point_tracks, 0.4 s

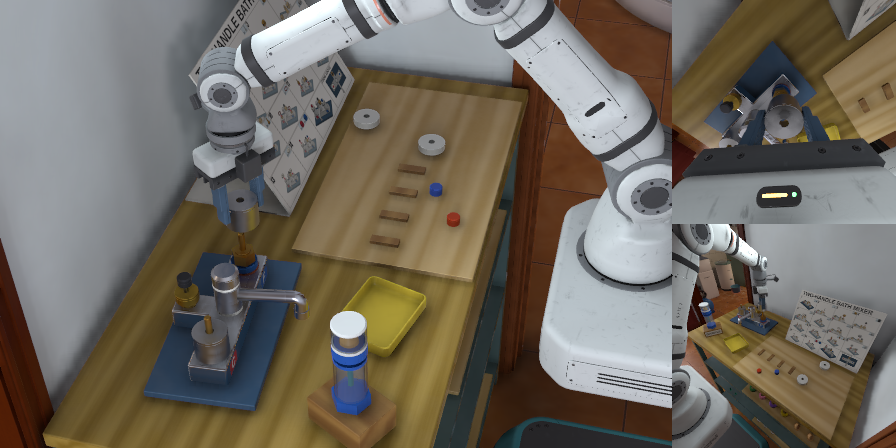R -142 -27 1662, 4 75 66, 77 -44 46, 50. Camera 1230, -3 -76 -65
0: (231.6, 140.0, 1.583)
1: (220.3, 215.3, 1.646)
2: (258.5, 194.6, 1.678)

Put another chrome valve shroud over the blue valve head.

0: (230.4, 143.2, 1.582)
1: (221.0, 217.3, 1.646)
2: (254.9, 199.0, 1.676)
